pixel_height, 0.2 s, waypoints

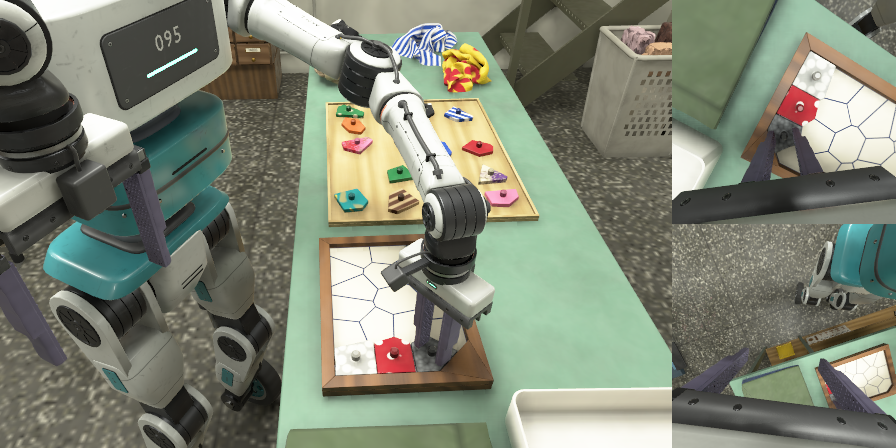R -229 377 347, 0 100 0, 46 0 89, 128. L 134 647 488, 0 100 0, -63 0 77, 32. Base. Camera 687, -1 64 77, 100 2 0

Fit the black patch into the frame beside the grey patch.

L433329066500500500510 B500500500
